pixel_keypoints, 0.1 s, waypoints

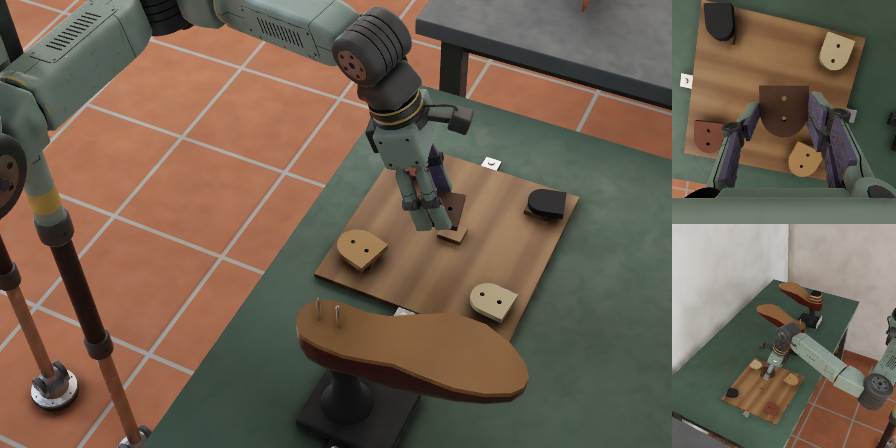R 128 -31 1356, 36 69 63, -26 72 -64, 56. Camera 1091, -4 -67 -74

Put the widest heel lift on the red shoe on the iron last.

R538349446575430448564489450
